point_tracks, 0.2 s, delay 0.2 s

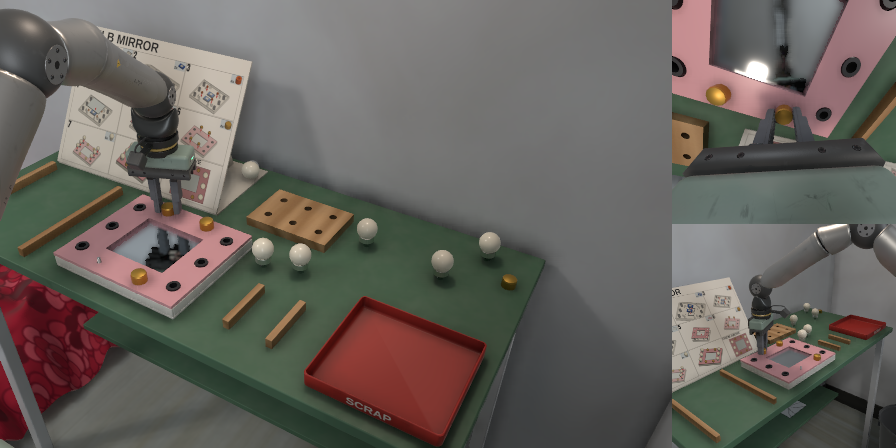R -314 -34 1159, -4 81 58, -100 -8 5, 25. Base. Camera 702, 3 -81 -58
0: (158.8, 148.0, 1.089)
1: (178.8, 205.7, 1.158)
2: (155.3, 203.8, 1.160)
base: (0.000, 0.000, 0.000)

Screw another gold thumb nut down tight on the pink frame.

0: (158.1, 148.2, 1.089)
1: (170.0, 209.0, 1.148)
2: (163.1, 200.7, 1.169)
